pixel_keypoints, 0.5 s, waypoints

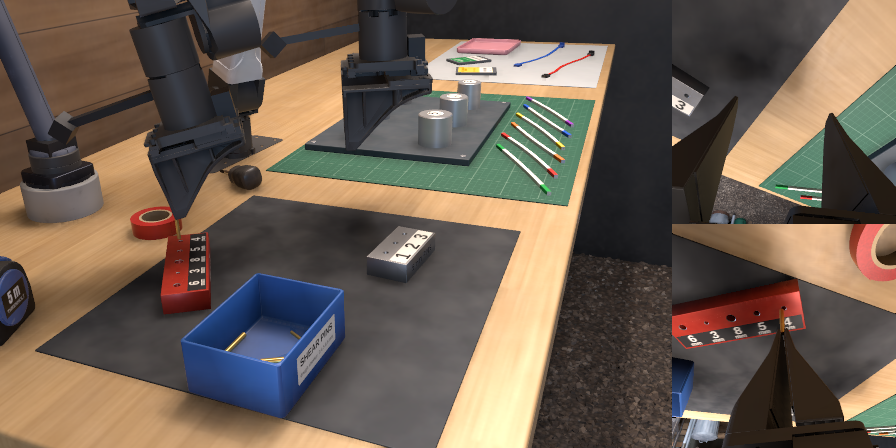R -175 -18 726, 23 88 42, -17 -39 91, 3. L 17 -114 816, 6 92 40, -1 -40 92, 75. Camera 1190, -3 -91 -41

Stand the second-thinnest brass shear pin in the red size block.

R306322502344479506345470500 L508214500
